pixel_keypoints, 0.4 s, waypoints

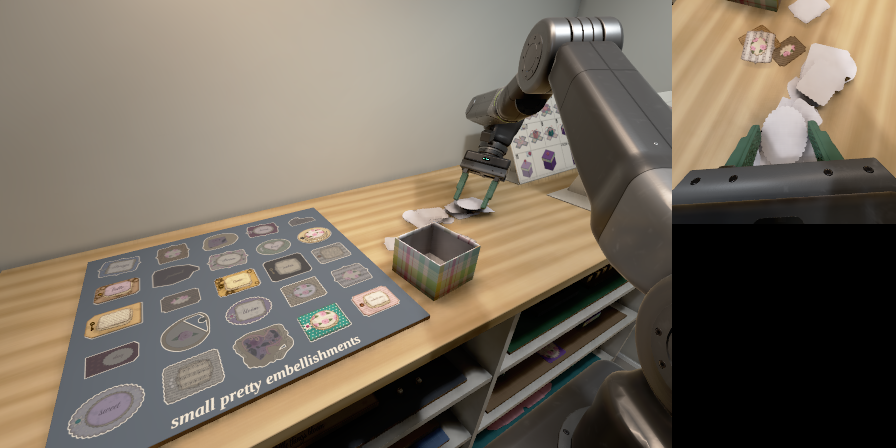R 353 -63 847, -38 92 6, -79 -36 50, 60. Base. Camera 403, -1 -87 -49

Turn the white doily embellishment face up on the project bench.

R653388488648459491621447486
